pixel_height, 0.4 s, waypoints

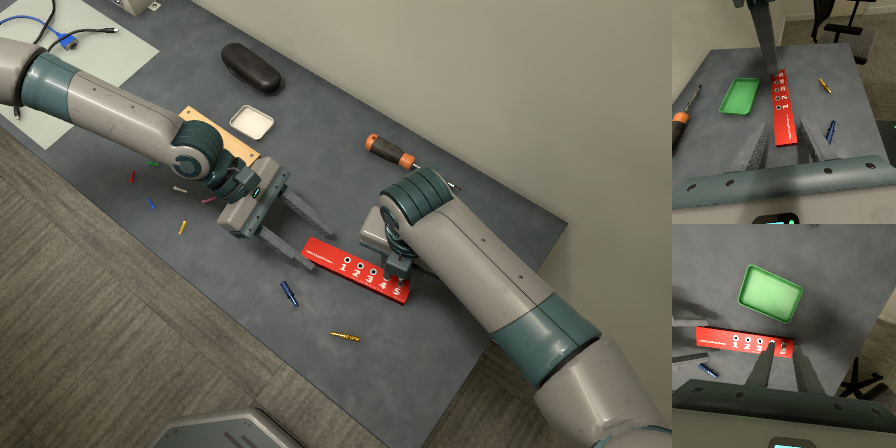R 67 779 261, 0 100 0, 89 0 -45, 34. L -78 798 324, 63 70 -32, -45 0 -89, 60. Camera 838, -5 91 42, 100 5 0

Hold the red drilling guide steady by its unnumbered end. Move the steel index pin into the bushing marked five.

R404260133500500500530 L284217113500500501530
